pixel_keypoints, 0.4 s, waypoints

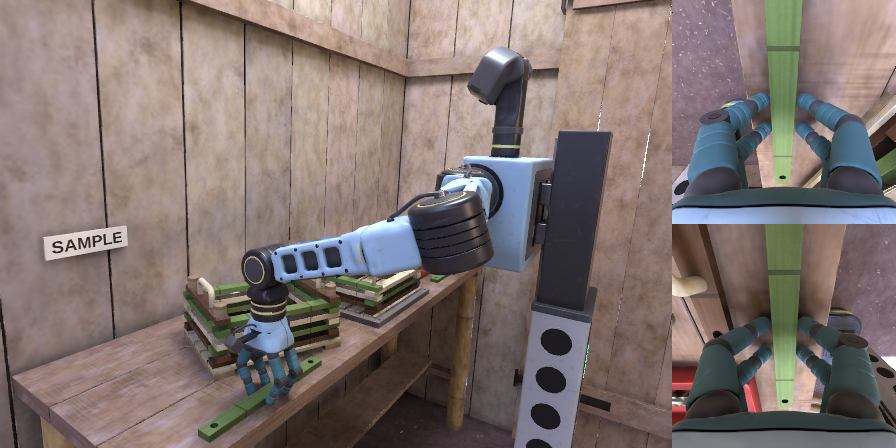R 401 158 1502, -4 98 19, 82 14 -56, 27, tips 19 -22 131, 19 22 131, -19 22 131, -19 -23 131. L -118 285 739, -4 98 19, -83 -13 54, 27, tips 19 21 131, 19 -22 131, -19 -22 131, -19 22 131. Base. Camera 437, 4 -98 -19

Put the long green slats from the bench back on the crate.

R614515499608563495615565503t500509498i500489497m500490498r500510498 L432641499426734491437741506t500490497i500516496m500516495r500485495 B500500500
